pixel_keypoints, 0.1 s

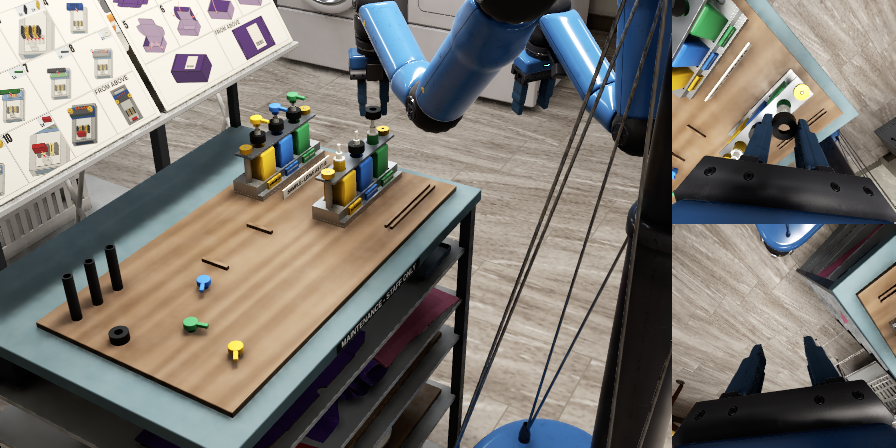R 409 -253 1818, -3 75 66, -92 24 -32, 53. L 76 -238 1767, 2 84 54, 100 -4 2, 32. Base. Camera 941, -3 -84 -54

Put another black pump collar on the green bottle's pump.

R702245501 L536243500546325500525327500 B500500500
